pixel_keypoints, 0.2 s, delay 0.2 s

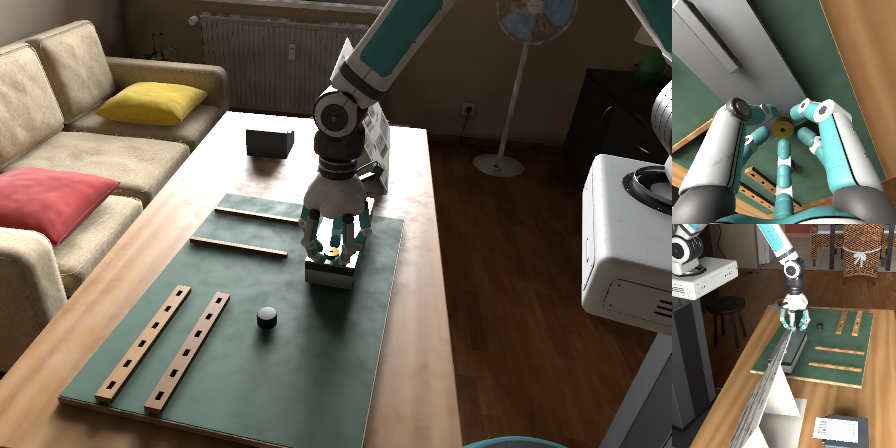R -6 45 895, -5 85 53, -16 51 -84, 38, tips 0 -27 147, 25 -8 147, 15 22 147, -15 22 146, -25 -9 147. Base. Camera 591, 5 -85 -53

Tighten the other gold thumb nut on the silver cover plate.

R499446500486528490505547511t500507500i495502500m498496500r502497501l507502500 B500500500
